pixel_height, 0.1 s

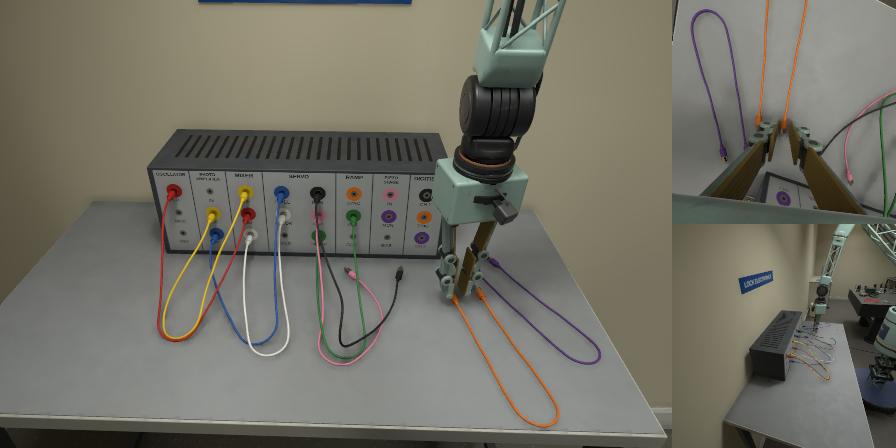R 222 573 679, -1 100 5, -98 0 -21, 22. Base. Camera 619, 0 55 84, 100 0 0

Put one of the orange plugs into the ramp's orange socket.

R455284040500500500500
